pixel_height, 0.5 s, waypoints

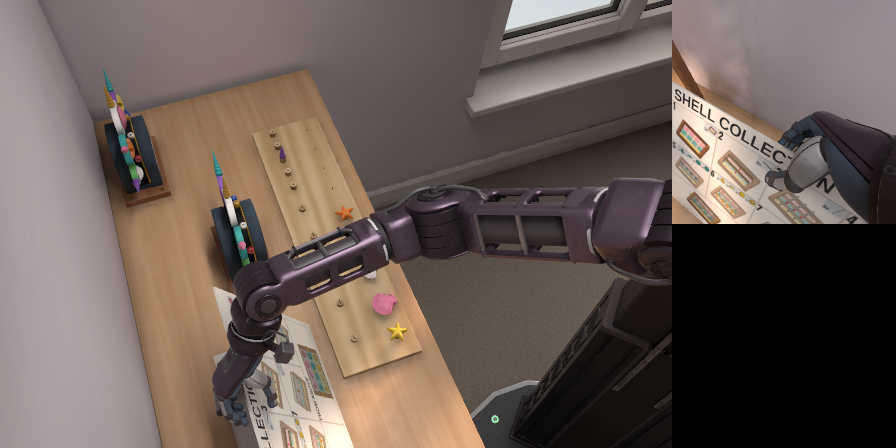R -114 963 297, 37 88 -30, -88 22 -43, 34, tips 13 16 104, 18 62 106, 4 62 105, -10 63 102, -23 65 92. Base. Camera 1215, 0 84 54, 100 0 0

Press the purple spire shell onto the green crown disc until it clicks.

R256409252500500500489t500505500i500494500m500495500r500495500l500496500 B500500500
